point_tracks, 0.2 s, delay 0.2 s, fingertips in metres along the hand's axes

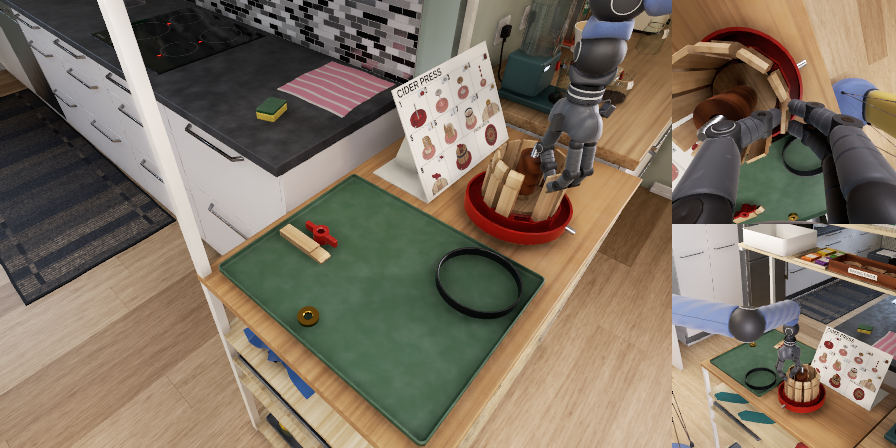R 468 -99 912, 4 75 66, 27 62 -73, 5, tips 0 -13 176, 15 14 178, -15 14 178. Base. Camera 736, -1 -72 -69
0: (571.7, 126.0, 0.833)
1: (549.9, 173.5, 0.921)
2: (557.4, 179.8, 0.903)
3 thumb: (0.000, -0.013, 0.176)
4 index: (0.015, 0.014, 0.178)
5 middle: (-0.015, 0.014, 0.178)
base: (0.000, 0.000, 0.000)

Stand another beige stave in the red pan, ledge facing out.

0: (571.4, 126.6, 0.834)
1: (550.3, 174.6, 0.920)
2: (556.4, 179.7, 0.906)
3 thumb: (0.000, 0.001, 0.170)
4 index: (0.015, 0.002, 0.172)
5 middle: (-0.015, 0.004, 0.173)
